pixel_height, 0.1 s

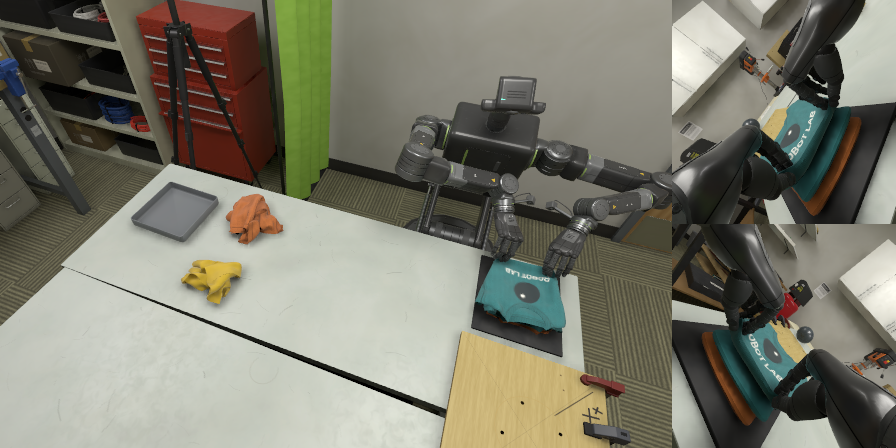R 546 942 751, -15 91 -39, 14 -37 -92, 0, tips 16 37 126, 20 51 126, 9 52 127, -12 47 121, -28 49 109. L 671 943 702, -15 91 -39, 73 37 58, 3, tips 16 -37 125, 20 -55 126, 5 -54 127, -13 -47 122, -28 -49 109. Base. Camera 1026, 2 73 68, 100 -2 0

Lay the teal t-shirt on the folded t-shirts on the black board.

R502257076499500500501t503537482i499480491m496487493r500500500l500500500 L546270075500500500497t504466483i499519491m499512494r500500500l500500500 B500500500
